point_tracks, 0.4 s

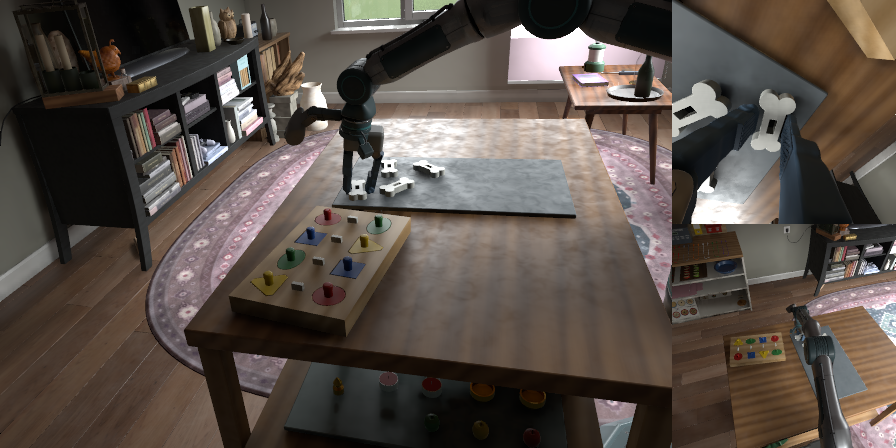R 34 -84 1210, -6 80 60, -100 -6 -1, 32. Base. Camera 529, -8 -88 -47
0: (353.9, 138.3, 1.139)
1: (361.3, 186.6, 1.211)
2: (338.4, 185.1, 1.210)
base: (0.000, 0.000, 0.000)

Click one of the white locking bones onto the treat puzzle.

0: (354.3, 138.3, 1.138)
1: (354.4, 186.0, 1.210)
2: (345.6, 185.4, 1.210)
